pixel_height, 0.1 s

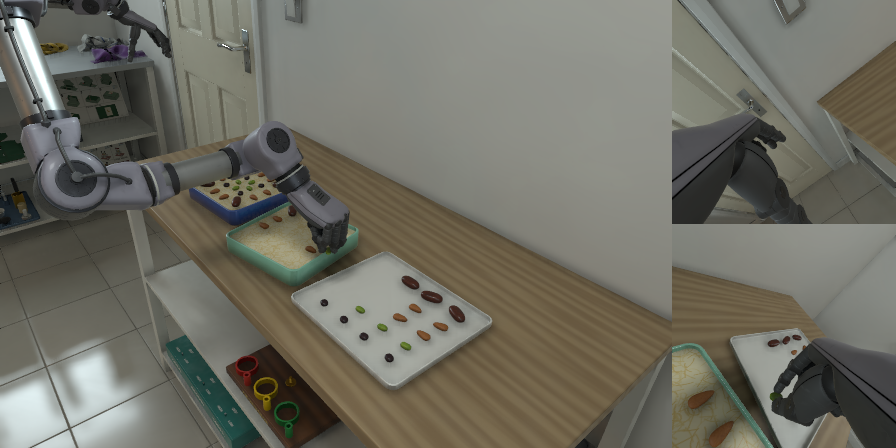R -10 533 811, 0 100 0, 93 0 -37, 0, tips 14 36 125, 21 56 126, 5 43 71, -11 40 63, -27 37 57. L -573 363 1620, 0 100 0, -80 0 -60, 96, tips 15 12 123, 26 -105 124, 5 -106 125, -16 -106 122, -40 -102 103. Base. Camera 613, 0 51 86, 100 -1 0

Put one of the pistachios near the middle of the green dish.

R320236083500518500501t501503499i500498500m500500500r500500500l500500500 L148055251500500500500 B500500500
